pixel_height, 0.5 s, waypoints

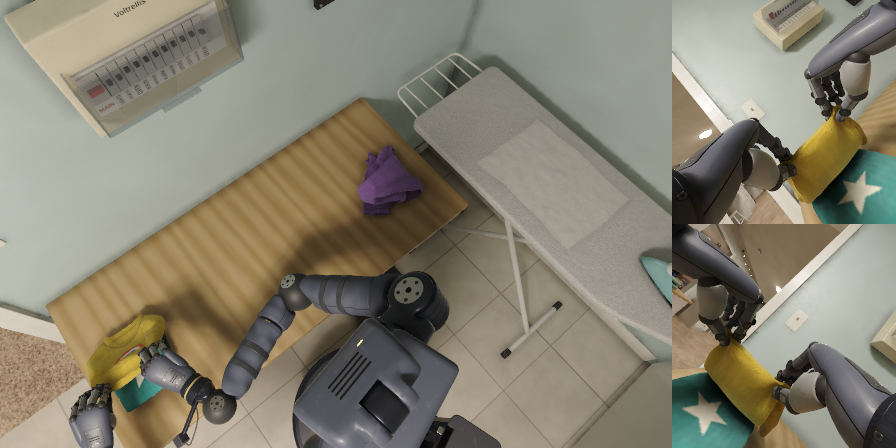R -441 1111 116, -61 63 48, -59 -76 25, 1, tips 17 36 124, 23 52 126, 4 53 126, -13 47 122, -28 49 109. L -532 1111 43, -33 64 70, 11 76 -64, 2, tips 17 -34 125, 21 -51 126, 9 -50 127, -12 -47 122, -28 -49 109. Base. Camera 1266, 0 92 38, 100 0 0

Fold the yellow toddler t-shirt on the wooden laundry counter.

R129338211497500498499t502533484i496477489m501489494r500501500l500500500 L082372210498500498498t503463483i498522490m496512493r500499500l500500500 B500500500
